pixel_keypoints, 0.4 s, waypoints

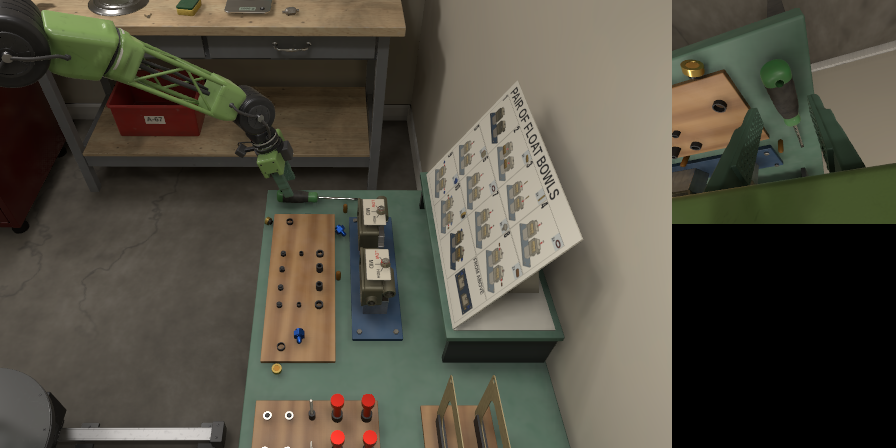R -115 -94 1338, 30 64 70, 1 -74 67, 50. Base. Camera 1866, 1 -67 -75

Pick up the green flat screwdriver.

R442411524458475524460446523 B500500500
